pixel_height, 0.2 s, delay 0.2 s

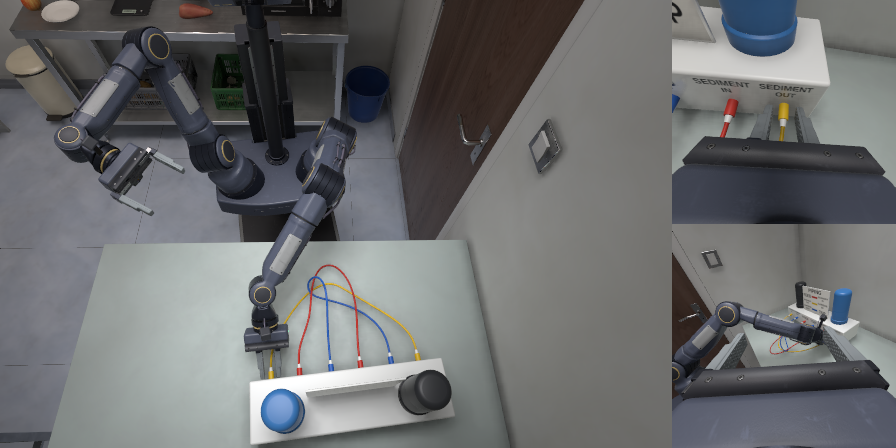R -364 741 476, 89 18 -41, -43 8 -90, 110. L -131 1077 126, 10 58 -81, -99 0 -12, 31. Base. Camera 1130, 3 88 47, 100 -4 0

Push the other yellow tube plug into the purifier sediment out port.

R163188389500500500500 L271349103
